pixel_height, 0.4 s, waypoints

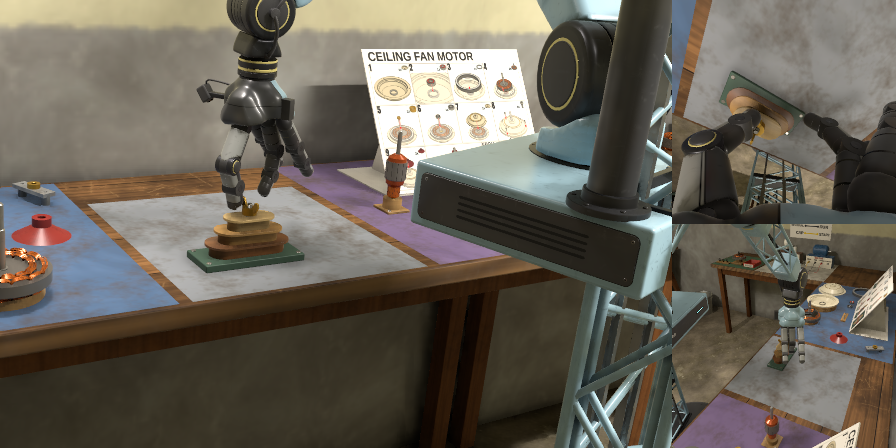R -92 438 1434, 2 100 1, 47 -1 88, 59, tips 0 -44 176, 30 125 157, 0 38 178, -30 122 159. Camera 540, 3 32 95, 100 -10 0

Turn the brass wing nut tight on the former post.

R274188102500500500495t500504500i500500500m500500500r500504497
